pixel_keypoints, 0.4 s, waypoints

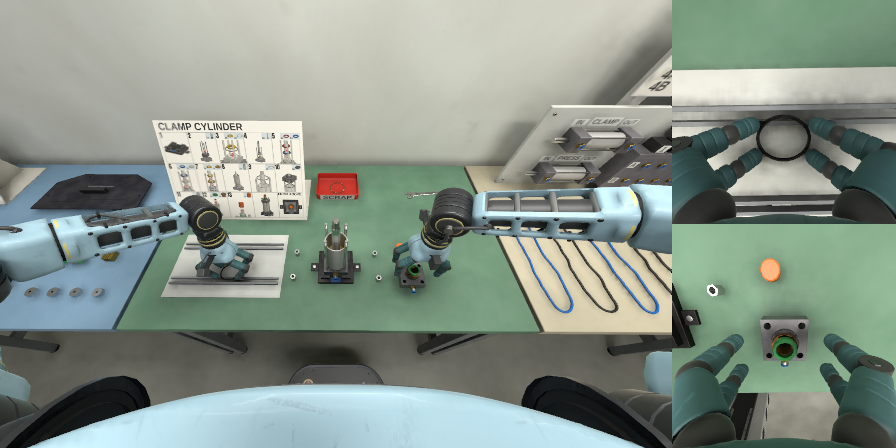R 206 108 590, 0 58 81, 100 2 -1, 83, tips 19 -50 131, 19 50 131, -19 50 131, -19 -50 131. L -299 140 654, -1 74 68, -100 -2 2, 44, tips 19 30 114, 19 -30 114, -19 -30 114, -19 30 114. Base. Head 0 54. Camera 620, 0 -58 -81

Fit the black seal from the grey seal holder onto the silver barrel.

R595525501557561501600562501t500500500i500500500m500500500r500500500 L381531507386573506405573506t500496497i500503497m500504497r500496497 B500500500
